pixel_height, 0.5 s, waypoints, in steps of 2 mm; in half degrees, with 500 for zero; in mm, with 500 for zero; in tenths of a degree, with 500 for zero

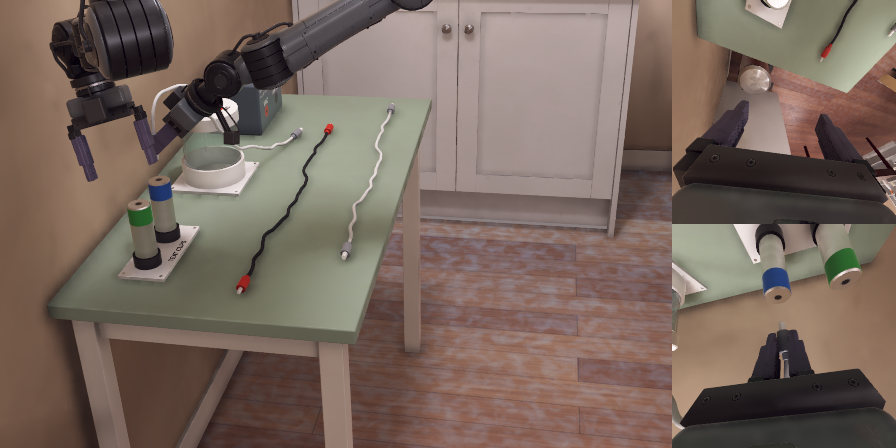R -363 687 1602, -71 68 18, -25 0 -97, 16. L -382 632 1390, 23 93 -27, 97 -23 5, 94. Base. Camera 1678, -2 48 88, 100 5 0

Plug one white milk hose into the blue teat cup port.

R158156481497500488484 B500500500
